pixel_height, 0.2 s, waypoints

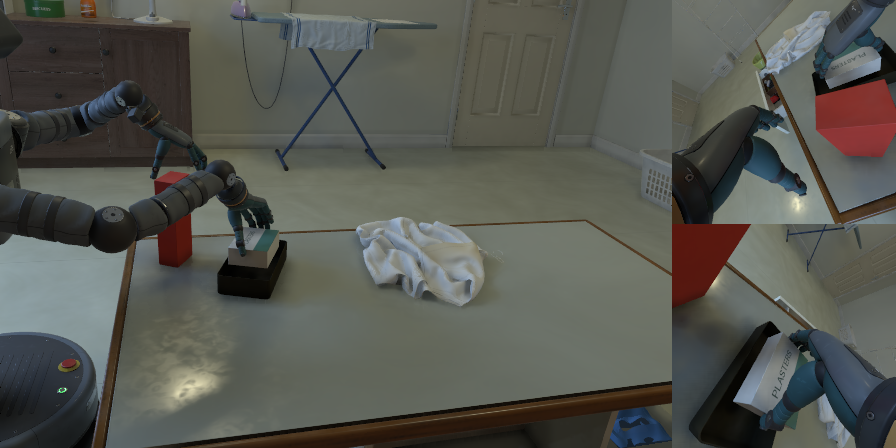R -160 581 1212, 27 96 -2, 10 -1 99, 96, tips 15 -22 117, 21 114 120, 4 112 122, -12 111 119, -28 104 102. L -363 486 1372, 0 100 0, -97 0 -24, 96, tips 15 12 123, 21 -106 124, 4 -106 125, -13 -107 122, -28 -104 102. Camera 671, 3 40 92, 100 -7 0

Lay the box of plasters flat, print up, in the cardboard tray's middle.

R249248068501499501500t498504501i500490503m500498500r500496501l500500500 L177173185
